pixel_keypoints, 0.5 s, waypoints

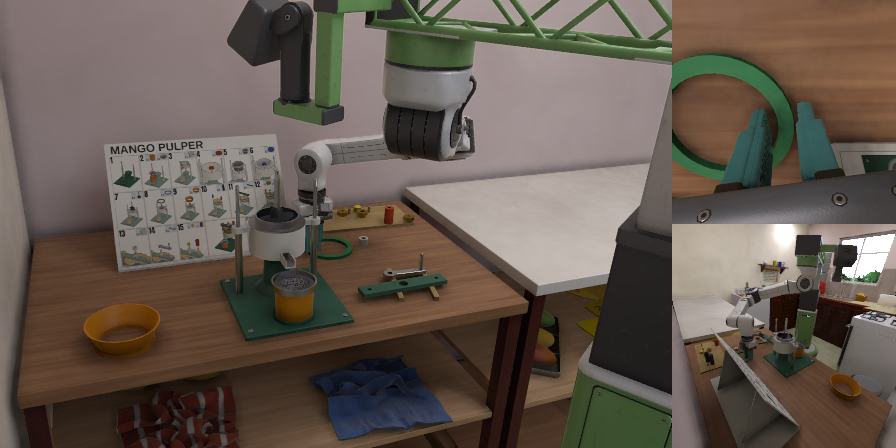R -64 54 1589, -4 92 39, -86 17 -49, 24. Base. Camera 703, 4 -92 -40

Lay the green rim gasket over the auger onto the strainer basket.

R475468502477533498470535505 B500500500
